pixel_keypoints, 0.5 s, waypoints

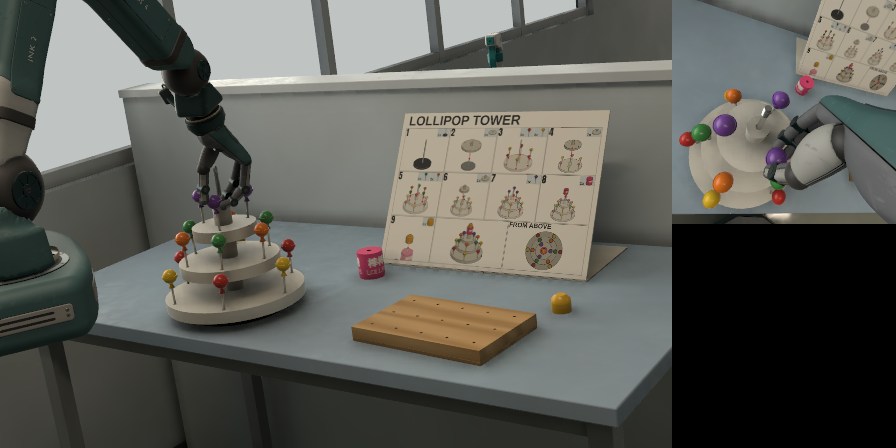R -205 -44 1749, -29 92 28, 86 12 49, 17, tips 15 29 125, 21 61 126, 4 60 126. Base. Camera 598, -13 -96 -26

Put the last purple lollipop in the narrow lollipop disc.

R397361501374459502384462498t501510498i500493498m499498499 B500500500
